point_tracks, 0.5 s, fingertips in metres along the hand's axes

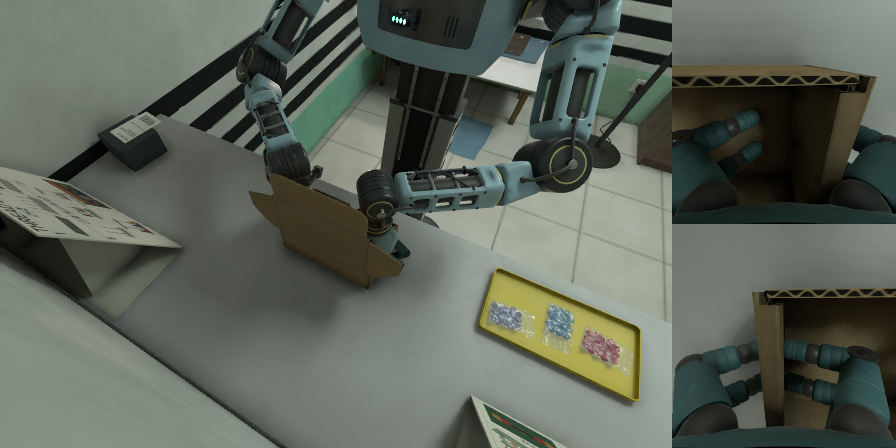R -75 -2 787, 5 49 87, 87 41 -29, 3, tips 19 -14 108, 19 4 104, -19 4 104, -19 -14 109. L 89 81 733, 8 59 80, 86 37 -36, 45, tips 19 31 115, 19 -30 114, -19 -30 114, -19 30 114. Base. Camera 653, -1 -57 -82
0: (296.6, 194.2, 0.682)
1: (300.5, 220.4, 0.790)
2: (308.3, 224.2, 0.783)
3 thumb: (0.019, -0.014, 0.108)
4 index: (0.019, 0.004, 0.104)
5 middle: (-0.019, 0.004, 0.104)
6 ring: (-0.019, -0.014, 0.109)
10: (375.0, 228.2, 0.637)
11: (387.3, 264.7, 0.721)
12: (361.5, 253.1, 0.744)
13 thumb: (0.019, 0.031, 0.115)
14 index: (0.019, -0.030, 0.114)
15 middle: (-0.019, -0.030, 0.114)
16 ring: (-0.019, 0.030, 0.114)
base: (0.000, 0.000, 0.000)

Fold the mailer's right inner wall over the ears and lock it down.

0: (296.0, 194.5, 0.682)
1: (299.0, 220.1, 0.790)
2: (309.0, 225.0, 0.782)
3 thumb: (0.019, -0.019, 0.108)
4 index: (0.019, 0.008, 0.105)
5 middle: (-0.019, 0.008, 0.105)
6 ring: (-0.019, -0.019, 0.109)
10: (374.5, 231.1, 0.643)
11: (388.1, 266.3, 0.727)
12: (362.7, 255.3, 0.751)
13 thumb: (0.019, 0.030, 0.114)
14 index: (0.019, -0.031, 0.114)
15 middle: (-0.019, -0.040, 0.118)
